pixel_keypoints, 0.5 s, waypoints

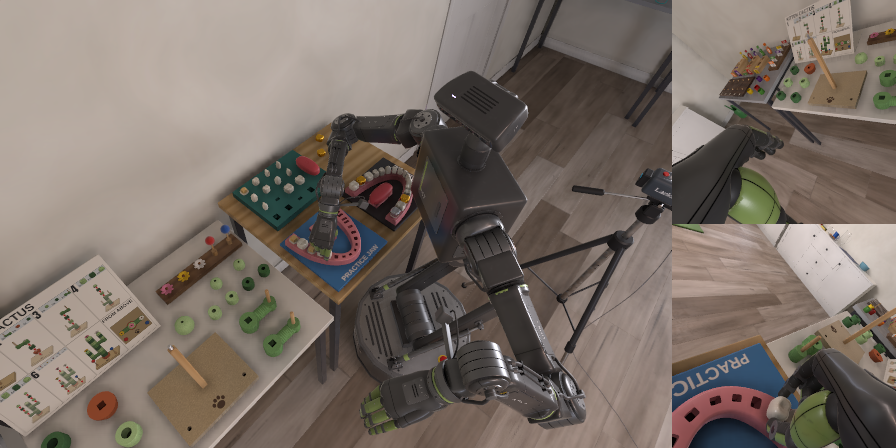R -24 93 1273, -1 62 79, -25 76 -60, 13, tips 15 27 124, 15 65 126, 6 44 64, -10 43 57, -22 41 51. L 113 336 747, -1 60 80, 98 -14 12, 96, tips 15 12 123, 21 -106 124, 4 -106 125, -13 -107 122, -28 -104 102. Base. Camera 1124, 1 -61 -80

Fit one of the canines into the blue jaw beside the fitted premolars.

R483487484486515488482531483t500493500i500508500m500498509r500496506l501498507 L568737500588755500529772500 B500500500
